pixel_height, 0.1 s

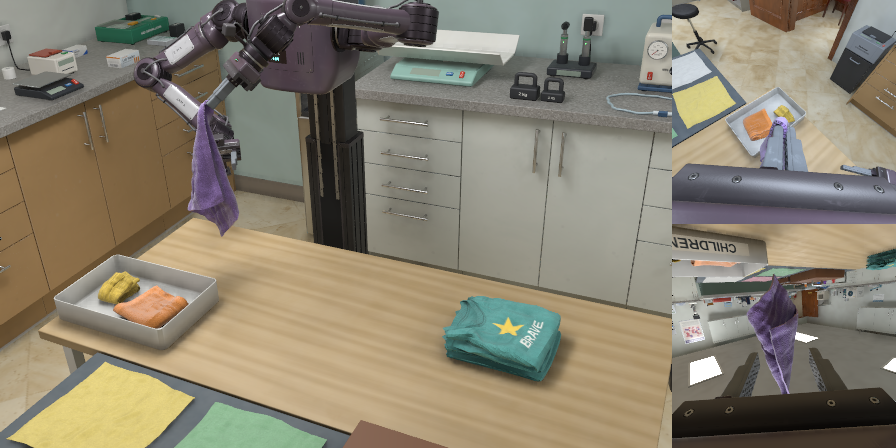R -344 762 1761, 14 3 -99, 99 0 14, 60. L -307 527 1584, -73 64 -25, -32 0 95, 3. Base. Camera 985, -2 47 88, 100 5 0

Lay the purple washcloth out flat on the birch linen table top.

R216167224499496499500 L211102459500516500501
